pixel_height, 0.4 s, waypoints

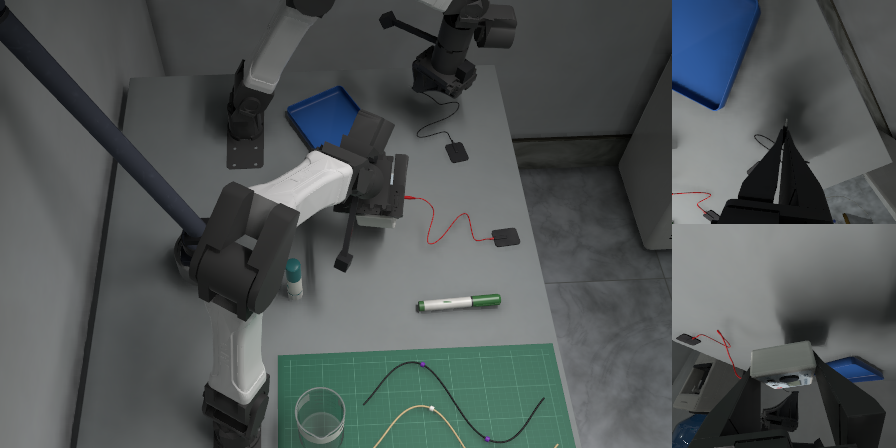R 66 1059 737, 29 83 48, -95 20 24, 65. L 151 1055 1029, -11 99 -1, 67 8 73, 5. Camera 1121, 0 83 56, 100 0 0

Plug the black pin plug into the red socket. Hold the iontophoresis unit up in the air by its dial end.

R386177076491523470490 L437107114471495487495
